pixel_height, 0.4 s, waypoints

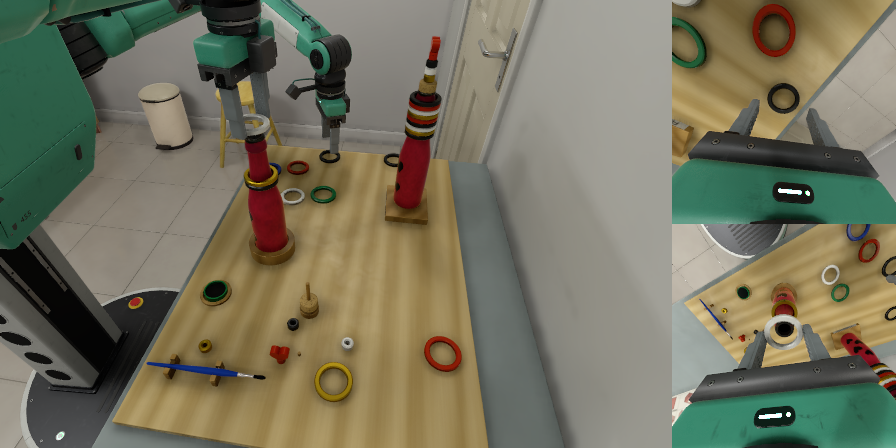R -122 252 489, 1 100 0, 39 0 92, 55. L -12 479 818, -1 100 0, -27 0 96, 70. Base. Camera 542, 0 69 73, 100 -1 0

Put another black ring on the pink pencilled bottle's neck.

R257150238500500500491 L330151029500500500500 B500500500
